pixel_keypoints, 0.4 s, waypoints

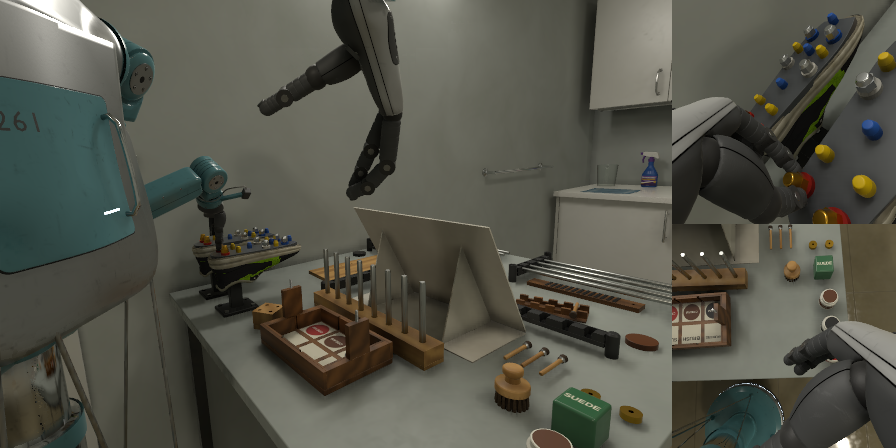R -21 -79 385, -66 61 44, 74 63 22, 96, tips 15 -12 123, 21 106 124, 4 106 125. L -318 55 1036, 3 98 19, 36 17 -92, 3, tips 13 -33 124, 20 -57 126, 7 -44 67. Base. Camera 416, -4 -98 -18

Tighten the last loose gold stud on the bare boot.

R566239502436323501521438501t500500500i500500500 L379464503381529505386527497t507479492i499521491m500500497
